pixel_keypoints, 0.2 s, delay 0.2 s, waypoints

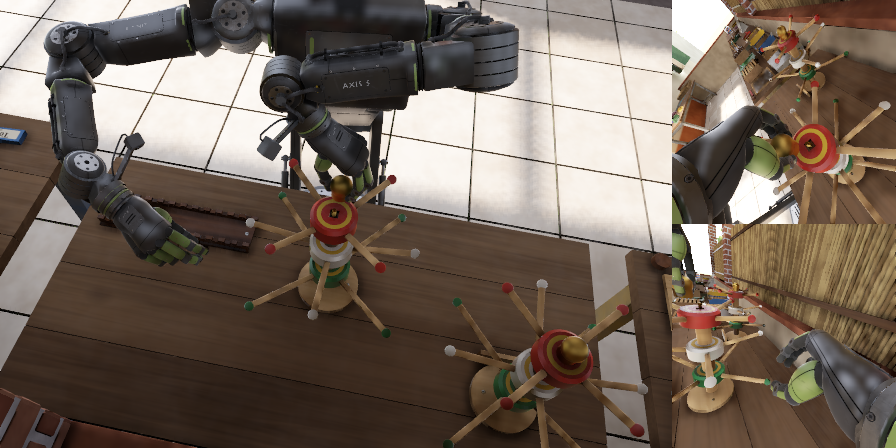R -254 41 903, 59 44 68, 48 48 -73, 30, tips 15 24 124, 23 69 126, 7 69 125, -10 40 66, -21 39 59. L 8 -62 885, -4 51 86, -94 -32 14, 23, tips 16 -28 124, 24 -66 125, 4 -66 125, -11 -43 56, -22 -42 50. Base. Camera 1073, 5 -52 -85

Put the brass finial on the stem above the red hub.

R303487500355522500363543501t500501499i500500500m500499500r500500500l500500500 L504390489493451490508458492t504459480i496524490m501520490r501501500l501501501 B500500500
